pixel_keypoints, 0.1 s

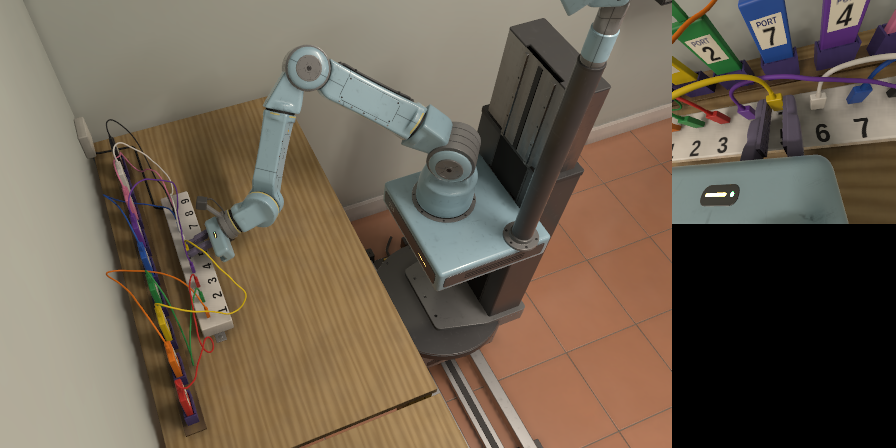R -339 50 1496, -87 48 6, -37 -74 56, 15. Base. Camera 1303, 0 -60 -80

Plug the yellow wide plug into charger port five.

R399496503357537506354527500 B500500500
